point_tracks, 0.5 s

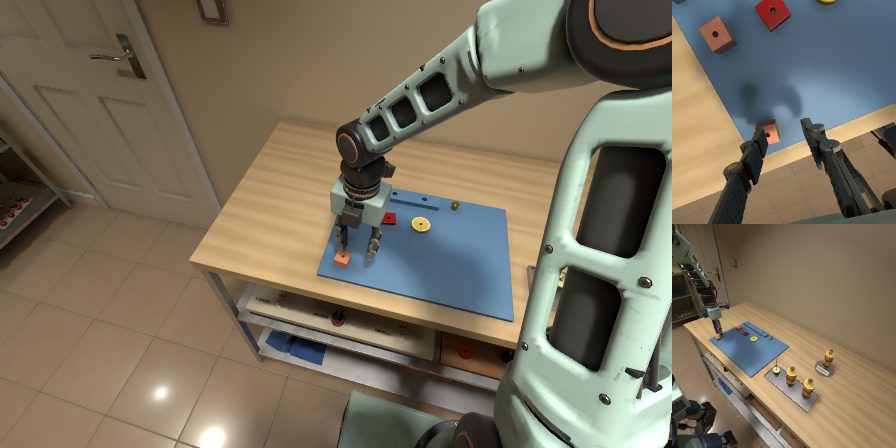R 45 49 700, 1 62 78, 91 32 -26, 50. Base. Camera 659, 0 -63 -78
0: (358.6, 209.4, 0.607)
1: (340.9, 240.4, 0.710)
2: (371.0, 251.4, 0.691)
base: (0.000, 0.000, 0.000)

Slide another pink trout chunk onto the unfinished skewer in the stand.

0: (343.7, 210.0, 0.614)
1: (328.0, 240.5, 0.717)
2: (357.4, 251.6, 0.698)
